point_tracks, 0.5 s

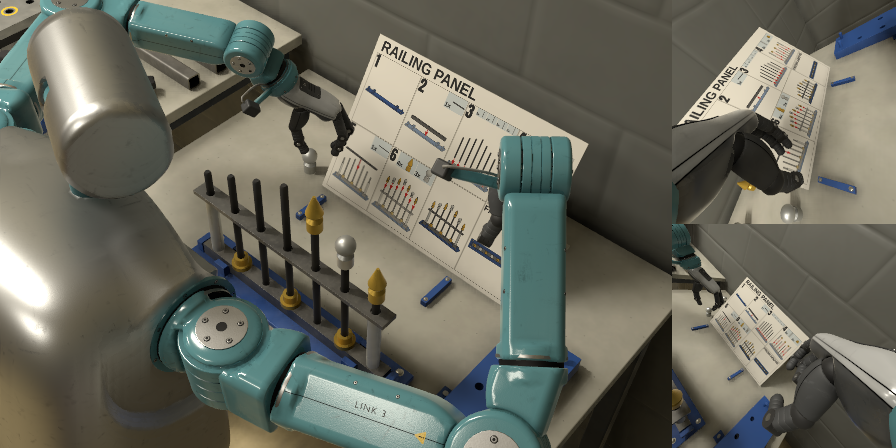R 196 -4 1059, -16 63 76, 43 -65 63, 27, tips 16 18 106, 16 76 108, 6 44 74. L -28 -133 1470, 1 69 73, -100 5 -2, 37, tips 15 -21 124, 24 -72 125, 6 -73 125. Base. Camera 1117, 0 -69 -73
0: (525.2, 152.1, 0.968)
1: (487.3, 231.9, 1.045)
2: (499.4, 207.4, 1.074)
3: (0.016, 0.018, 0.106)
4: (0.016, 0.076, 0.108)
5: (0.006, 0.044, 0.074)
10: (316.8, 89.6, 1.383)
11: (302.3, 146.3, 1.470)
12: (335.3, 144.9, 1.471)
13: (0.015, -0.021, 0.124)
14: (0.024, -0.072, 0.125)
15: (0.006, -0.073, 0.125)
base: (0.000, 0.000, 0.000)

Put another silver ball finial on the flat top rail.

0: (525.2, 152.0, 0.968)
1: (487.3, 232.0, 1.044)
2: (499.5, 207.3, 1.074)
10: (305.7, 83.3, 1.484)
11: (292.4, 138.0, 1.567)
12: (323.0, 134.3, 1.574)
13: (0.015, -0.020, 0.124)
15: (0.006, -0.072, 0.125)
